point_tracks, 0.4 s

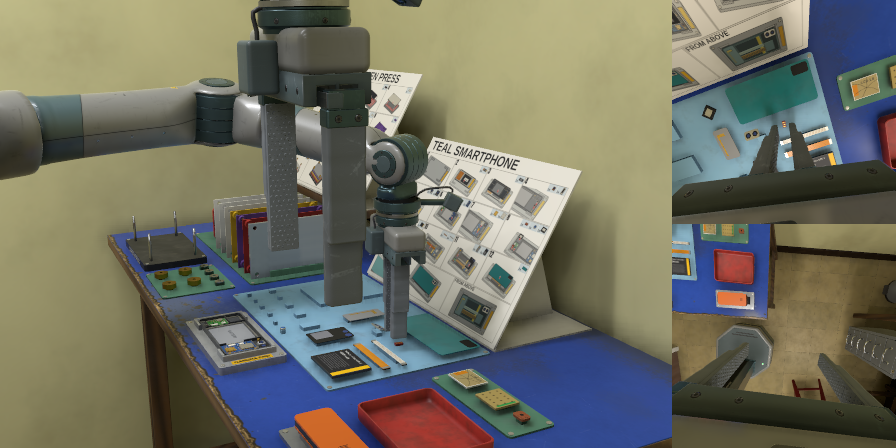R -19 25 572, 1 97 25, 35 23 -91, 128. L 91 157 1181, 1 97 25, 23 24 -94, 20. Base. Camera 1285, -2 -97 -25
0: (305.0, 93.7, 0.542)
1: (280.7, 232.4, 0.639)
2: (344.8, 287.3, 0.505)
10: (395.4, 250.6, 1.151)
11: (398.6, 330.3, 1.163)
12: (390.6, 320.7, 1.200)
base: (0.000, 0.000, 0.000)

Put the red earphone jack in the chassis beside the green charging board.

0: (305.1, 93.0, 0.542)
1: (280.7, 231.7, 0.639)
2: (344.8, 286.6, 0.505)
10: (398.3, 256.2, 1.153)
11: (402.6, 335.6, 1.166)
12: (393.4, 325.9, 1.203)
base: (0.000, 0.000, -0.001)
